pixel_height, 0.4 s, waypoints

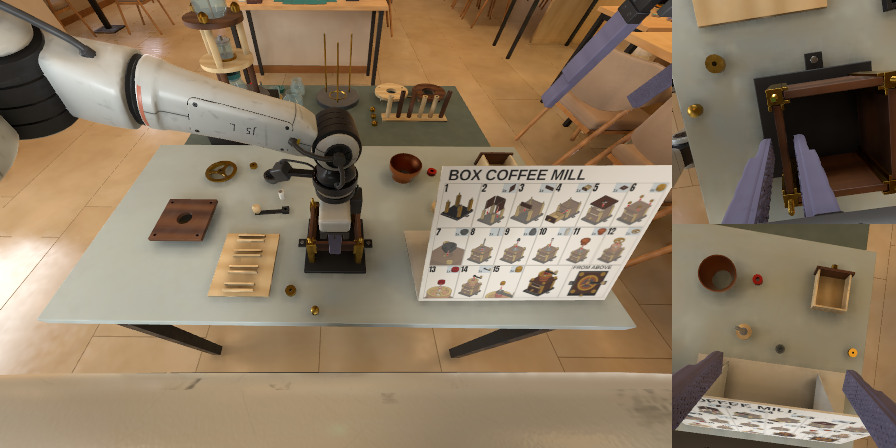R 407 184 378, 0 96 27, 100 0 0, 128. L -2 445 269, 0 100 1, 1 -1 100, 22. Base. Head 0 54. Camera 540, 0 81 58, 100 0 0

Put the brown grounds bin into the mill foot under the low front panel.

R596095356 L331225161500500500500 B500500500
